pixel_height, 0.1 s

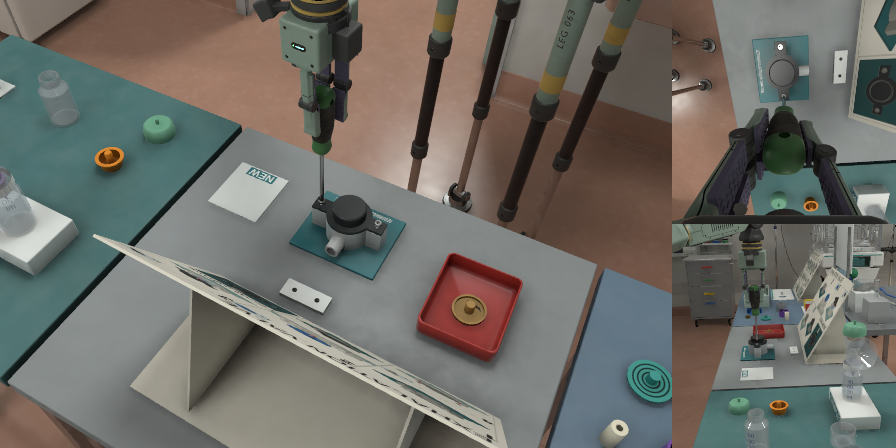R -9 514 602, 2 100 -1, -54 0 -84, 31. Camera 734, 1 77 63, 100 -2 0

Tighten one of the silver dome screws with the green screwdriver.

R321109225500472500491
